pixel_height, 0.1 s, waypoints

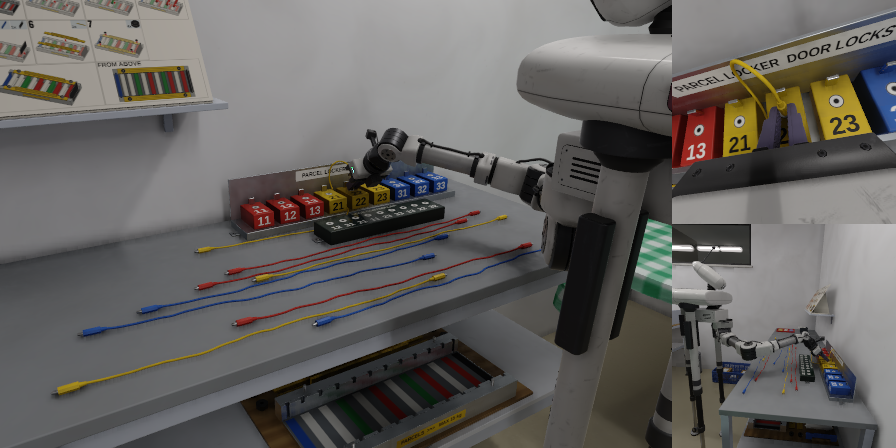R 48 434 1423, -41 65 64, 86 3 51, 11. Base. Camera 511, 0 36 93, 100 0 0

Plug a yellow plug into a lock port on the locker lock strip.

R352183079500499500513 B499500500
